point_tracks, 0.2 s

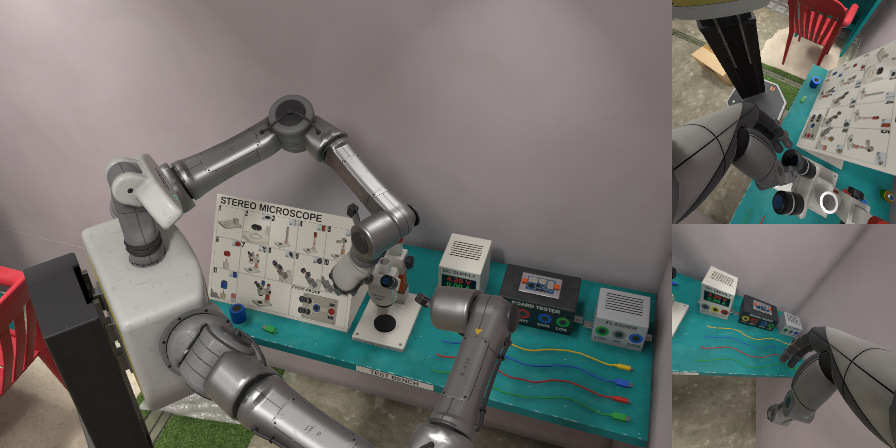R 291 252 1377, 6 78 62, 78 -43 46, 69, tips 12 8 134, 26 94 136, 7 94 135, -11 44 71. L 48 117 1605, 31 17 94, 74 -65 -13, 28, tips 15 -28 134, 26 -72 136, 7 -74 135, -11 -43 71. Base. Camera 1362, -7 -78 -62
0: (486.8, 307.6, 1.302)
1: (466.3, 361.9, 1.357)
2: (497.0, 338.9, 1.398)
3: (0.012, 0.008, 0.134)
4: (0.026, 0.094, 0.136)
5: (0.007, 0.094, 0.135)
6: (-0.011, 0.044, 0.071)
10: (340.3, 267.9, 1.492)
11: (363.8, 266.7, 1.602)
12: (348.2, 280.2, 1.608)
13: (0.015, -0.028, 0.134)
14: (0.026, -0.072, 0.136)
15: (0.007, -0.074, 0.135)
16: (-0.011, -0.043, 0.071)
base: (0.000, 0.000, 0.000)

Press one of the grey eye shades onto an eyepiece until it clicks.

0: (486.7, 307.6, 1.302)
1: (466.3, 361.9, 1.356)
2: (497.0, 338.9, 1.398)
3: (0.012, 0.009, 0.134)
4: (0.026, 0.093, 0.136)
10: (340.5, 268.0, 1.493)
11: (362.8, 267.9, 1.603)
12: (349.6, 279.3, 1.608)
13: (0.015, -0.038, 0.132)
14: (0.025, -0.066, 0.134)
15: (0.007, -0.070, 0.134)
16: (-0.011, -0.044, 0.070)
